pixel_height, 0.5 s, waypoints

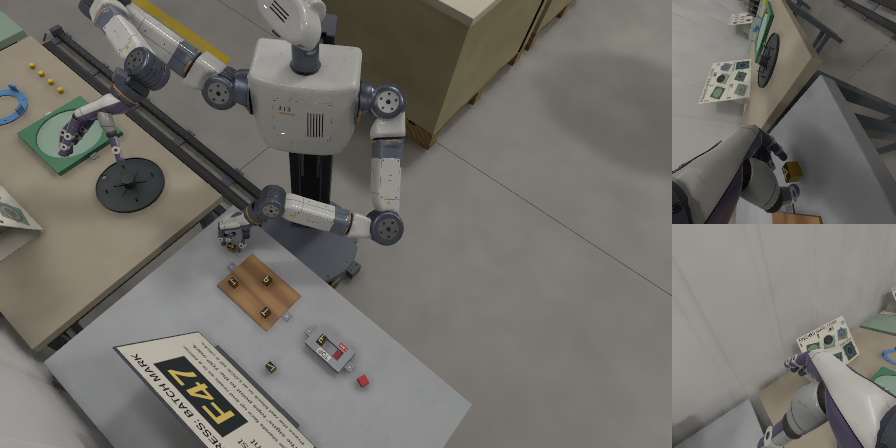R -493 823 640, -10 67 -74, -99 -9 5, 96, tips 15 -12 123, 21 106 124, 4 106 125, -13 107 122, -28 104 102. L -248 1226 634, -19 86 -47, 93 0 -37, 22, tips 15 -21 125, 15 -73 126, 7 -43 74, -10 -41 66, -22 -39 60. Base. Camera 1251, 4 86 50, 100 -5 0

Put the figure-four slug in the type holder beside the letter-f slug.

L231244024500500500489t500493500i500508500m500500500r500500500l500500500 B500500500
